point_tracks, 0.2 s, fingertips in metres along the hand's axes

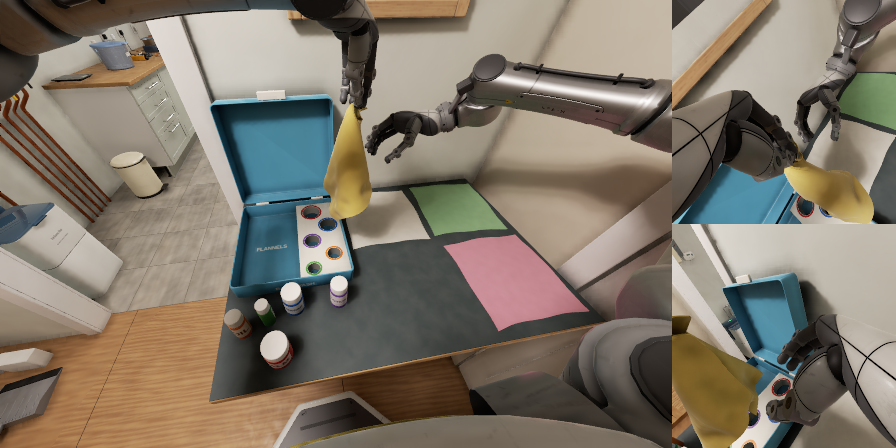R 108 -180 550, -67 73 10, -57 -60 56, 49, tips 13 18 134, 25 84 135, 7 84 136, -11 84 132. L 38 -222 401, 2 66 75, -37 70 -60, 0, tips 19 -50 132, 25 -58 135, 6 -58 135, -11 -54 131. Base. Head -12 46. Camera 542, 0 -69 -72
0: (413.5, 111.6, 0.538)
1: (388.9, 155.9, 0.530)
2: (369.7, 144.2, 0.570)
3 thumb: (0.013, 0.018, 0.134)
4 index: (0.025, 0.084, 0.135)
5 middle: (0.007, 0.084, 0.136)
6 ring: (-0.011, 0.084, 0.132)
10: (360.8, 5.8, 0.310)
11: (354.5, 101.0, 0.395)
12: (358.0, 96.8, 0.407)
13 thumb: (0.019, -0.050, 0.132)
14 index: (0.025, -0.058, 0.135)
15 middle: (0.006, -0.058, 0.135)
16 ring: (-0.011, -0.054, 0.131)
base: (0.000, 0.000, 0.000)
head: (-0.202, 0.799)

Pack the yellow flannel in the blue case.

0: (413.8, 112.9, 0.533)
1: (389.0, 157.6, 0.525)
2: (369.5, 145.7, 0.565)
6 ring: (-0.011, 0.084, 0.131)
10: (359.7, 5.7, 0.311)
11: (353.4, 100.8, 0.395)
12: (358.0, 96.8, 0.407)
13 thumb: (0.020, -0.062, 0.126)
14 index: (0.023, -0.048, 0.130)
15 middle: (0.006, -0.052, 0.132)
